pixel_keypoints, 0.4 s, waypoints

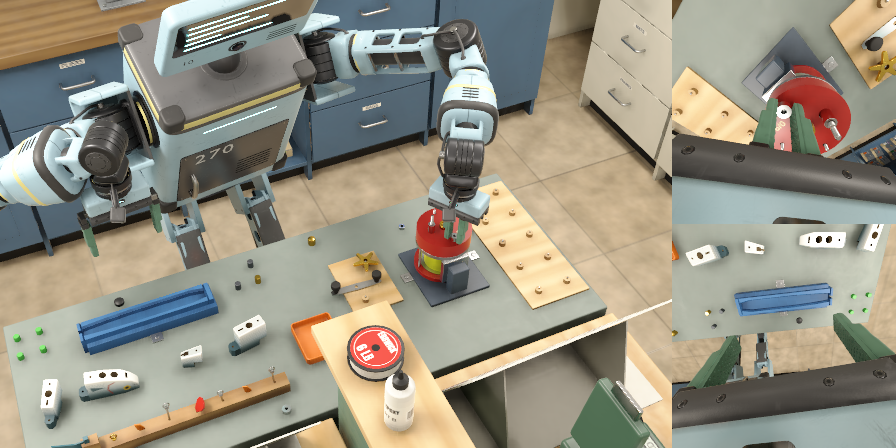R -382 23 1586, 1 71 71, -87 35 -35, 110. L 242 21 1781, 1 70 71, -83 -38 40, 17. Base. Camera 1424, -2 -70 -71

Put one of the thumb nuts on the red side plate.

R278445500 L622451500614510500620519501 B500500500
